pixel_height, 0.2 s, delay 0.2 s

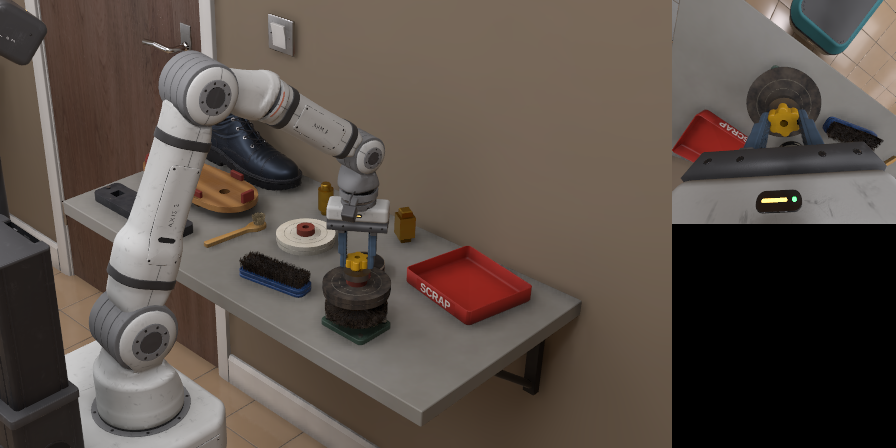R 49 1022 1717, 0 100 0, -99 0 13, 40. Base. Camera 1169, 0 48 88, 100 -1 0

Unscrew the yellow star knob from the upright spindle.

R356259147500479500492
